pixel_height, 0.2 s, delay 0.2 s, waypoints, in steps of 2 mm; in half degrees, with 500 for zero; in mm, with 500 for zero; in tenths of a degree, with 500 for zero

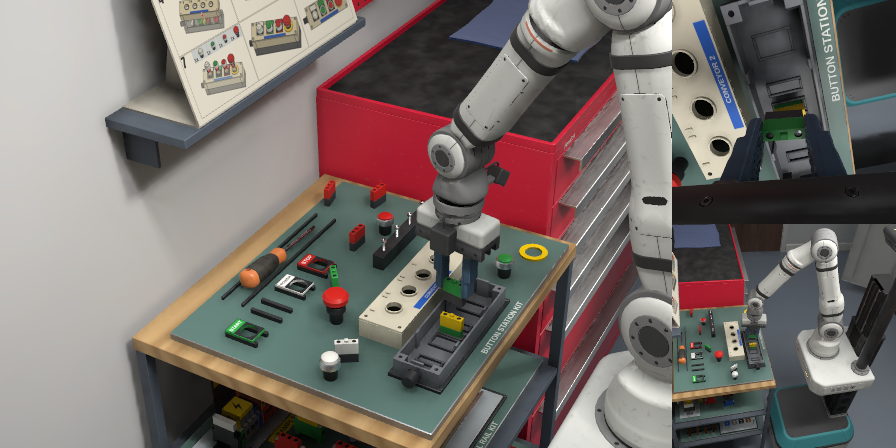R 145 896 1223, 0 100 2, 77 1 -64, 33. Base. Camera 1799, -2 54 84, 100 3 0

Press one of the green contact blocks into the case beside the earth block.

R446313435499484500467 B500500500
